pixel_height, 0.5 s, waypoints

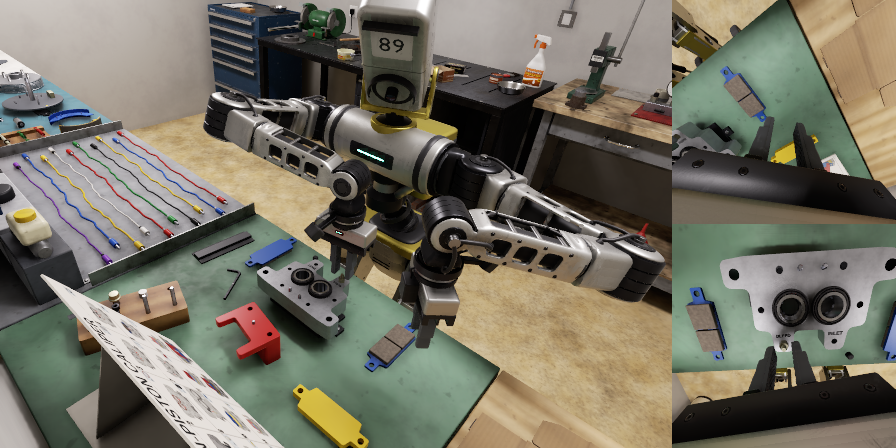R 47 566 674, 0 100 0, -84 0 54, 22. L 167 517 471, 0 100 0, 3 0 -100, 28. Base. Camera 664, 3 56 83, 100 -6 0

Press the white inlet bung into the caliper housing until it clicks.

R302252145500499500500 L419330146 B500500500
